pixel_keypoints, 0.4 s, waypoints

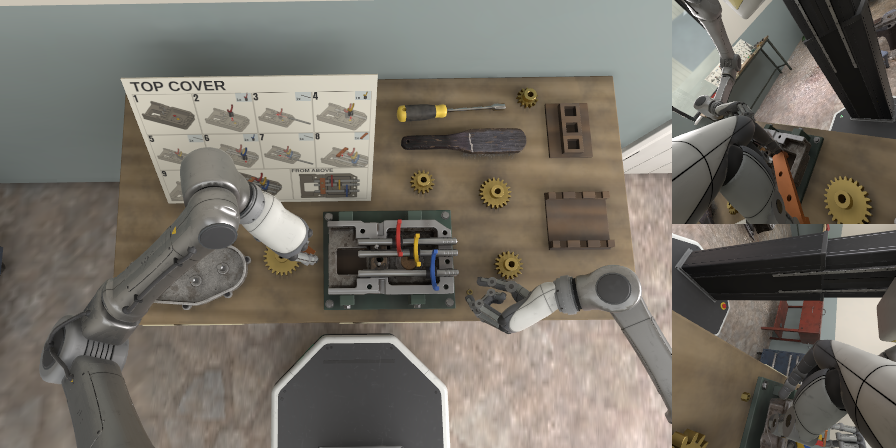R 270 129 981, -63 -35 70, -58 80 -12, 11, tips 15 31 135, 16 70 136, 7 47 80, -11 43 71. L -83 31 920, 8 8 99, -82 -56 11, 65, tips 10 5 134, 17 -104 136, 7 -49 67, -11 -47 60. Base. Camera 1051, -1 -18 -98

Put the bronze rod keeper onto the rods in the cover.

R696645500644592499637608500t500501500i500500500m500500500r500500500 L478520496481505497498557494t499477502i500522501m500501501r500500500 B500500500
